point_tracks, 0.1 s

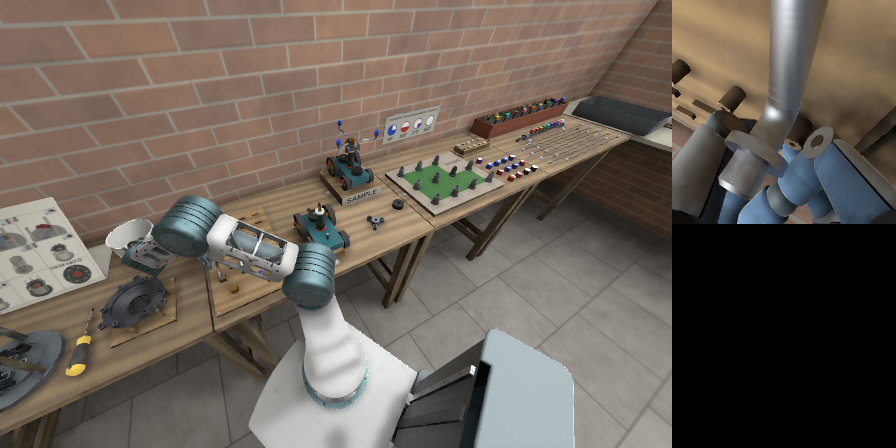R -466 71 873, 7 4 100, -99 -7 7, 3, tips 0 -11 157, -23 0 98, 0 11 157, -35 0 158. Base. Head -54 46. Camera 1560, 0 -69 -72
0: (194.2, 242.7, 0.754)
1: (218.4, 241.5, 0.873)
2: (212.7, 241.1, 0.874)
3: (0.000, -0.011, 0.157)
4: (-0.023, 0.000, 0.098)
5: (0.000, 0.011, 0.157)
6: (-0.035, 0.000, 0.158)
base: (0.000, 0.000, 0.000)
head: (-0.946, 0.810)

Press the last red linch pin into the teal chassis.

0: (193.7, 242.1, 0.751)
1: (217.6, 241.0, 0.870)
2: (212.7, 240.6, 0.872)
3: (0.000, -0.008, 0.155)
4: (-0.023, 0.000, 0.099)
5: (0.000, 0.004, 0.153)
6: (-0.034, 0.000, 0.157)
